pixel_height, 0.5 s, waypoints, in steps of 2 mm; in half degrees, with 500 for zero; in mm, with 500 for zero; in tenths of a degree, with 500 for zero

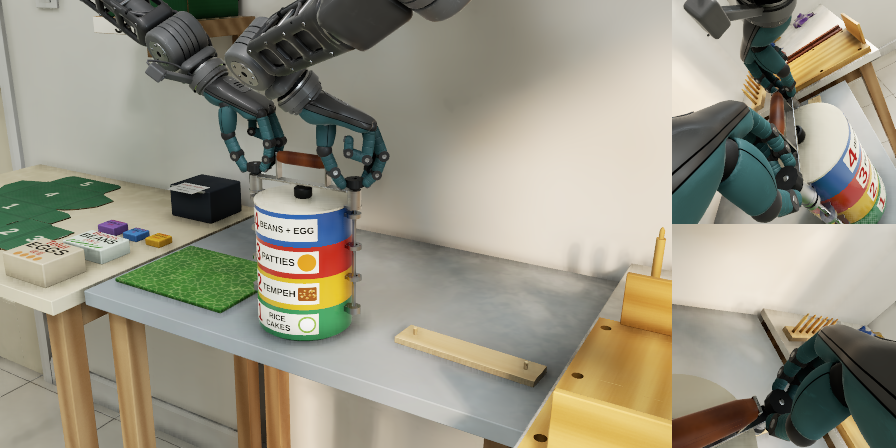R 25 283 1019, 13 99 2, 97 -13 18, 21, tips 16 29 124, 24 65 125, 6 64 125, -10 43 56. L -127 283 1110, 13 99 -4, -94 13 30, 21, tips 15 -29 124, 24 -66 125, 6 -64 125, -11 -43 56. Base. Camera 1294, 0 33 95, 100 0 0

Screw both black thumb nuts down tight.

R353176506500480500504t500497500i500503500m500503500r500499500 L254161506499480500505t500503500i500497500m500497500r500501500 B500500500
